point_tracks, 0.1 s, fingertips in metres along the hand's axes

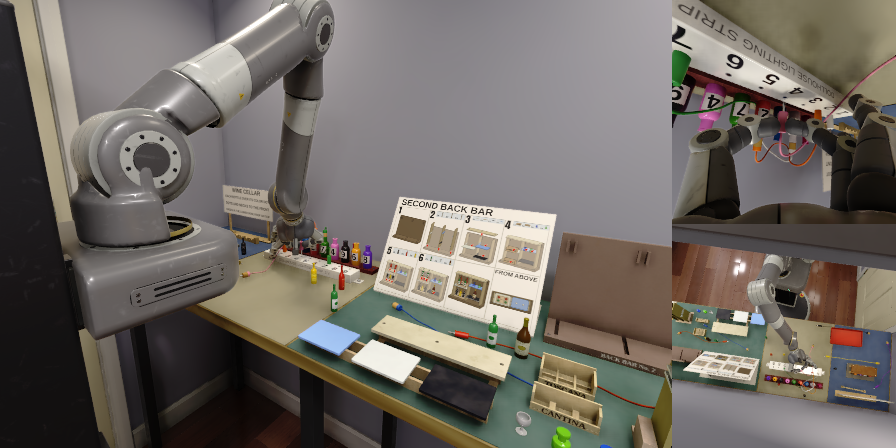R -117 71 1123, 3 51 86, -100 3 1, 5, tips 0 -17 158, 30 94 176, 0 11 161, -30 93 176. Base. Camera 1275, 1 -97 -25
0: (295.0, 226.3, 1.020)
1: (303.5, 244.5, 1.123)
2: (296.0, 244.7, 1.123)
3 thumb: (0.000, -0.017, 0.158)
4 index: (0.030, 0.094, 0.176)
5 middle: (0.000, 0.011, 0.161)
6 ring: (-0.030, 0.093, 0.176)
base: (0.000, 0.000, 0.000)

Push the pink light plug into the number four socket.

0: (294.3, 227.4, 1.020)
1: (302.5, 245.0, 1.124)
2: (296.5, 245.3, 1.124)
3 thumb: (0.000, -0.011, 0.154)
5 middle: (0.000, 0.000, 0.154)
6 ring: (-0.030, 0.094, 0.176)
